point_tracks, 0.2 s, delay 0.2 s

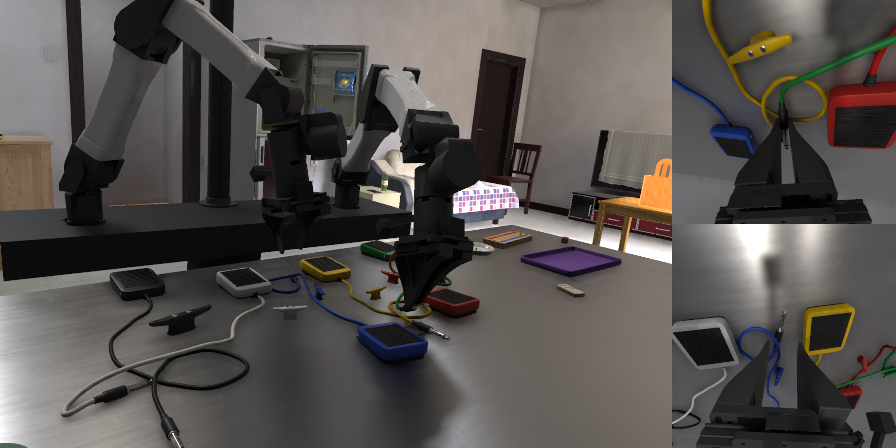R -79 37 853, 12 98 17, 87 -19 45, 32. L 113 114 733, -5 98 -20, 85 15 51, 10. Camera 1088, 7 -97 -22
0: (279.7, 175.6, 0.832)
1: (275.4, 247.4, 0.841)
2: (303.0, 241.2, 0.865)
10: (412.5, 221.1, 0.757)
11: (418.4, 300.4, 0.740)
12: (403.1, 299.0, 0.725)

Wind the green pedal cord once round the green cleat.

0: (280.5, 177.4, 0.833)
1: (277.9, 248.7, 0.844)
2: (302.5, 243.3, 0.864)
10: (412.0, 223.1, 0.758)
11: (422.0, 302.7, 0.746)
12: (398.5, 300.8, 0.723)
